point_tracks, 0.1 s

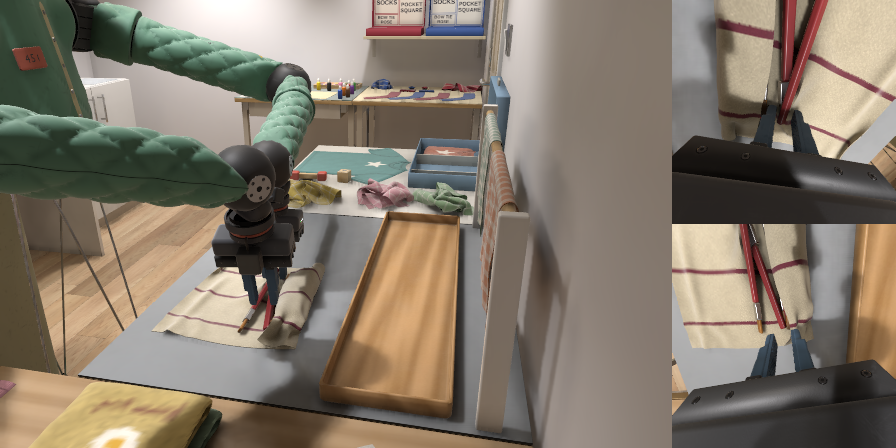R -112 111 836, 6 83 56, 100 -1 -10, 21. L -117 90 1026, 1 93 37, -99 -5 15, 22. Base. Camera 494, -1 -93 -38
0: (251.2, 231.0, 0.769)
1: (249.7, 294.2, 0.838)
2: (275.7, 294.3, 0.834)
10: (269.9, 211.2, 0.981)
11: (262.7, 269.6, 1.029)
12: (284.4, 270.9, 1.023)
base: (0.000, 0.000, 0.000)

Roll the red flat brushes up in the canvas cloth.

0: (251.2, 230.9, 0.769)
1: (249.7, 294.1, 0.838)
2: (275.7, 294.2, 0.834)
10: (269.9, 210.9, 0.981)
11: (263.4, 269.4, 1.028)
12: (283.6, 270.6, 1.023)
